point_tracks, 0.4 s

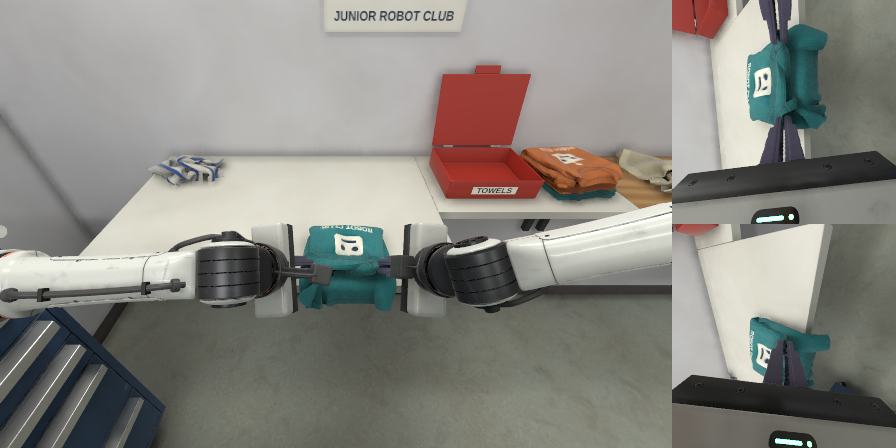R 96 82 562, -23 12 97, -8 99 -14, 5. L -58 82 560, 22 12 97, 9 99 -14, 5. Base. Head 0 40. Camera 1249, 0 -76 -64
0: (415.5, 267.1, 0.446)
1: (385.1, 259.0, 0.563)
2: (384.4, 272.1, 0.560)
10: (279.9, 267.4, 0.444)
11: (305.2, 272.0, 0.559)
12: (304.3, 259.2, 0.562)
base: (0.000, 0.000, 0.000)
head: (-0.001, 0.701)

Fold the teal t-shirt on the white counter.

0: (415.2, 265.4, 0.447)
1: (385.2, 254.9, 0.566)
2: (384.0, 276.8, 0.559)
10: (279.7, 265.4, 0.445)
11: (305.3, 276.6, 0.557)
12: (303.8, 254.8, 0.564)
head: (-0.002, 0.701)
